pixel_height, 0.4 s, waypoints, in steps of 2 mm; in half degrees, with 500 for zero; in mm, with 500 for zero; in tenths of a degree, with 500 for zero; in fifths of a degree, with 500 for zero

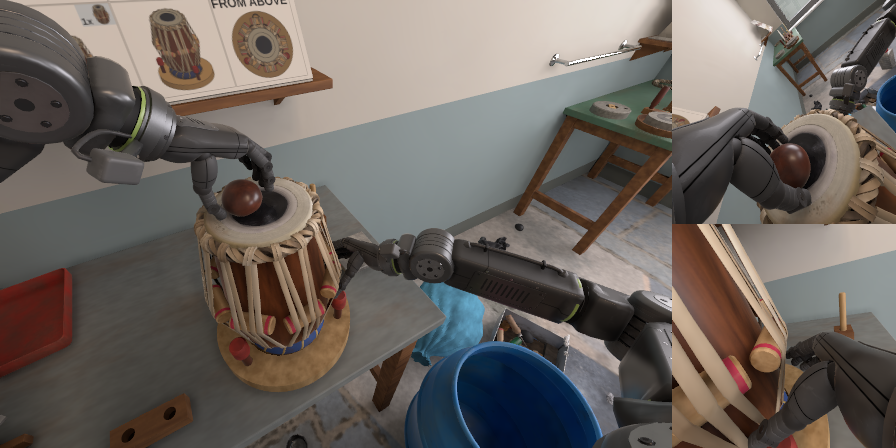R -19 442 338, -76 57 -30, -37 0 93, 81, tips 13 -11 103, 18 89 104, 3 90 105, -10 90 102, -24 88 85. L -116 218 284, 10 99 10, -71 14 -69, 56, tips 13 -5 104, 17 -73 105, 3 -73 105, -11 -73 102, -23 -76 91. Base. Head -14 43. Camera 1290, 0 68 73, 100 0 0

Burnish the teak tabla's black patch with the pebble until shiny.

R325271424t500500501i500500500m500500500r500500500l500499501 L242195536500500500496t500496500i500503500m500503500r500503500l500502501
